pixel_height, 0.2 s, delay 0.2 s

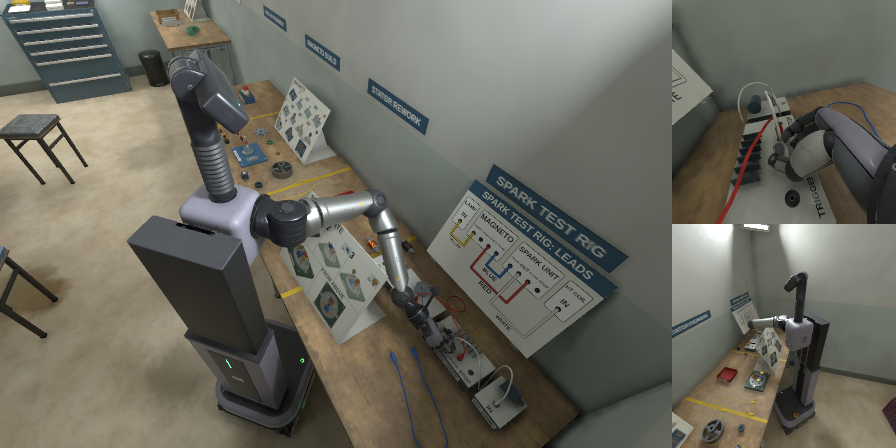R 376 913 387, 85 52 -4, -3 -2 -100, 0, tips 16 31 91, 15 48 91, 6 36 62, -8 34 55. Base. Camera 986, 2 73 68, 100 -3 0

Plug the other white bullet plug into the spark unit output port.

R452342062500500501501t497499500i500499500m500500500r500500500 B500500500
